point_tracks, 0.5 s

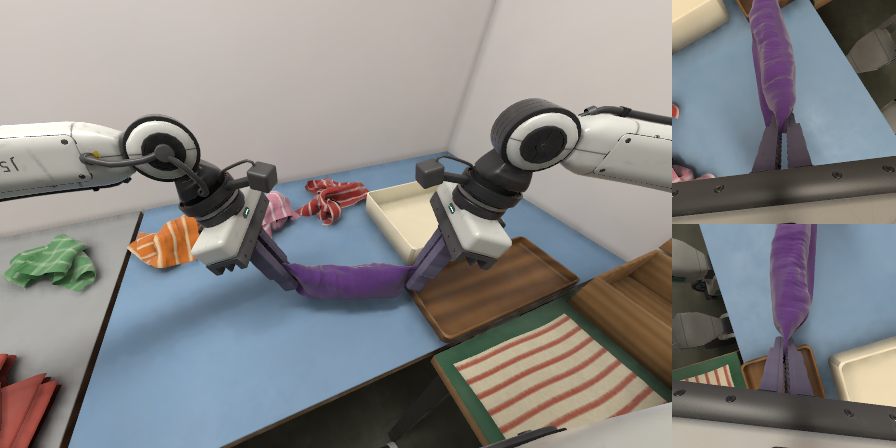R 135 96 415, -26 73 63, 7 -64 77, 4. L -80 94 415, 39 68 63, -1 68 -73, 8. Base. Head -15 42. Camera 427, 0 -74 -67
0: (453.9, 229.1, 0.340)
1: (415.4, 285.1, 0.406)
2: (413.0, 273.7, 0.425)
10: (244.9, 232.4, 0.340)
11: (287.1, 285.2, 0.405)
12: (289.5, 271.4, 0.426)
base: (0.000, 0.000, 0.000)
head: (-0.263, 0.732)

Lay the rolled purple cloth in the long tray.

0: (454.1, 229.0, 0.339)
1: (415.4, 284.8, 0.406)
2: (413.0, 273.9, 0.424)
10: (244.8, 232.3, 0.340)
11: (287.1, 284.9, 0.405)
12: (289.4, 271.5, 0.425)
base: (0.000, 0.000, -0.026)
head: (-0.264, 0.732)
